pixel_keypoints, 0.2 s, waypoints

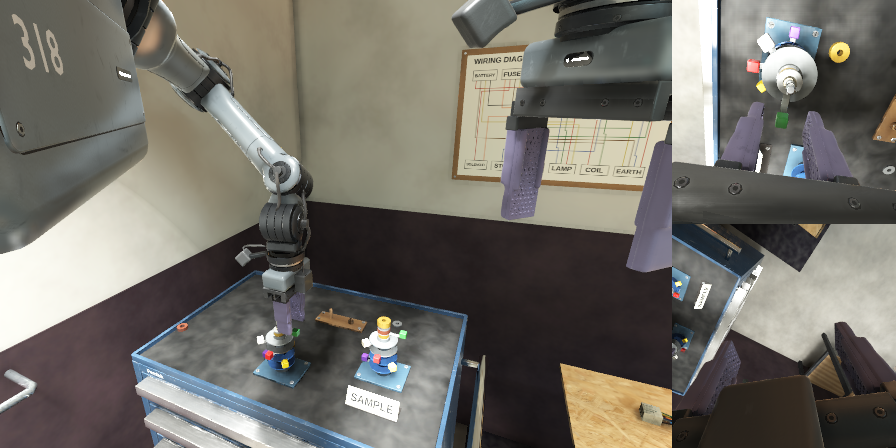R 173 -1 257, 2 94 33, 31 31 -90, 94. L -89 192 705, 3 94 33, 42 -31 85, 39. Base. Camera 542, -3 -94 -33

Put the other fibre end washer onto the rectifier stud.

R773221501 L431547526444617523428639525 B500500500
